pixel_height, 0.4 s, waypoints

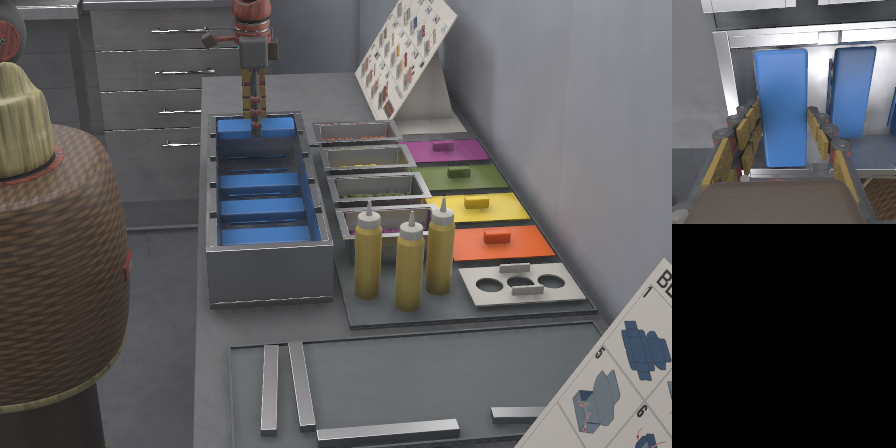R -152 637 1627, 0 100 5, 12 5 -99, 55. Base. Camera 749, 0 47 88, 100 -1 0

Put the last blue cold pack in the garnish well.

R256144056500503499495 B501500500
